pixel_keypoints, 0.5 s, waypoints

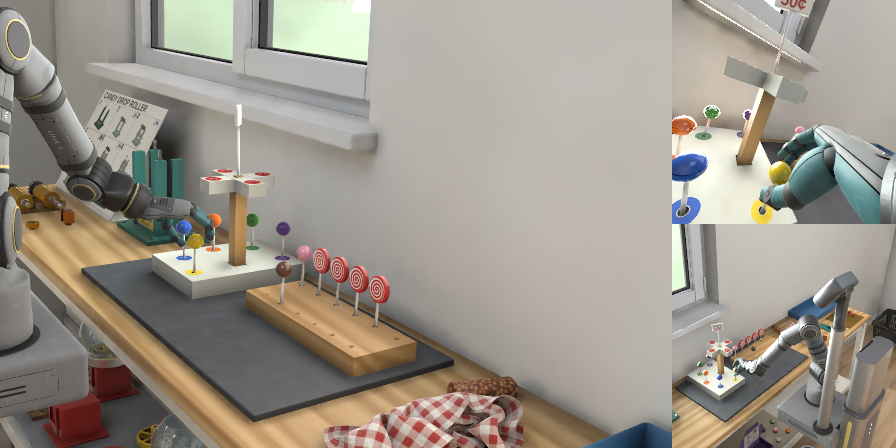R -258 26 1503, 30 72 63, 95 -21 -21, 39, tips 13 13 105, 17 65 105, 4 65 105. Base. Camera 546, 5 -96 -26

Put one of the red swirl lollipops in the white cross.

R329420484344500484371490485t500503500i500497500m500497500 B500500500
